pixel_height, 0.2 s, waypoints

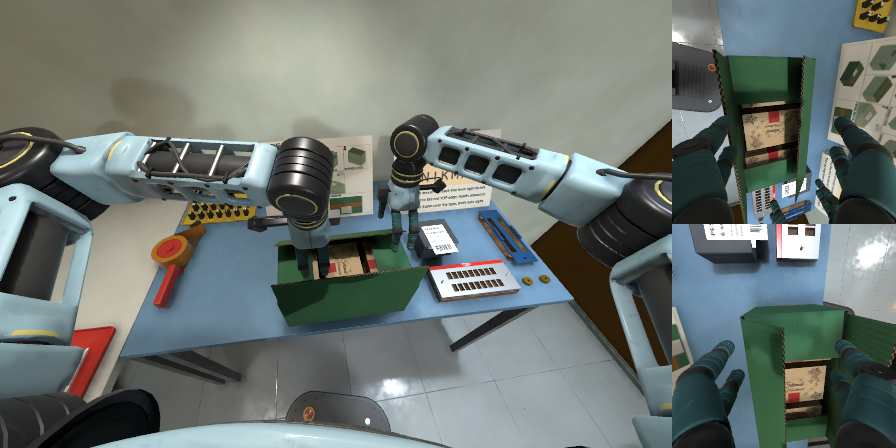R 143 420 356, 1 100 -10, 12 -10 -99, 104, tips 18 -60 132, 19 61 131, -19 61 131, -19 -54 133. L -48 365 270, -5 95 31, -13 -31 94, 104, tips 19 60 131, 19 -60 131, -19 -61 131, -19 61 131. Base. Head 6 49. Camera 669, 0 75 66, 100 0 0

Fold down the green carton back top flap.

R392200279532500504499t500500499i500500500m500500500r500494498 L329249304500500500500t500499500i500500500m500500500r500500500 B500500500 E501500
